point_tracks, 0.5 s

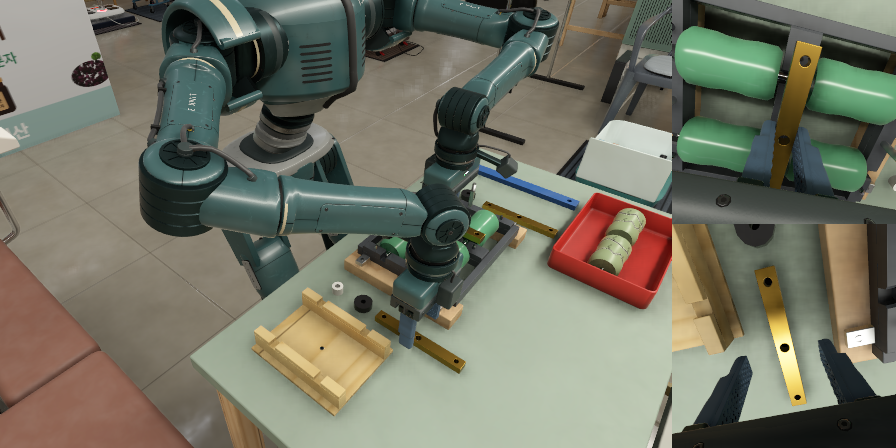R 127 152 699, 0 78 62, 65 -47 59, 63. L 195 -10 835, 1 78 63, -65 48 -59, 18. Base. Camera 600, -1 -78 -62
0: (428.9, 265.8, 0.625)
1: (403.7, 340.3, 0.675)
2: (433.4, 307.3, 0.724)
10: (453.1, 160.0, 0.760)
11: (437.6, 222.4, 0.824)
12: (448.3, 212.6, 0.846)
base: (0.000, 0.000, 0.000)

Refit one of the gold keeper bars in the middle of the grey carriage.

0: (428.9, 265.7, 0.624)
1: (403.6, 340.3, 0.674)
2: (433.3, 307.2, 0.724)
10: (452.1, 166.3, 0.768)
11: (437.5, 227.0, 0.833)
12: (446.9, 218.4, 0.853)
